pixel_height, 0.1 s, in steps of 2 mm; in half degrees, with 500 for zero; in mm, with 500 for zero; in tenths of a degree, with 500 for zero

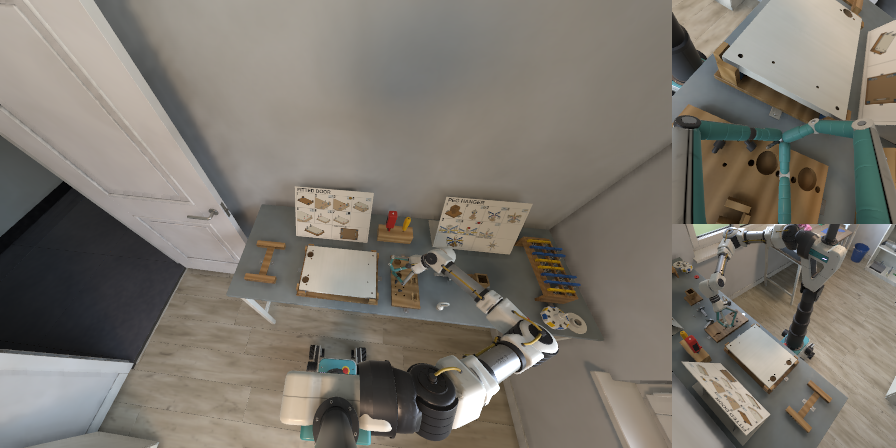R 264 1072 444, -60 79 9, 16 1 99, 3, tips 0 -9 168, 4 2 167, -8 6 168. Base. Camera 1984, 0 82 57, 100 1 0

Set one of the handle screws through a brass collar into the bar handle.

R375265465525476522497t500501499i500500500m502497499 B500500500
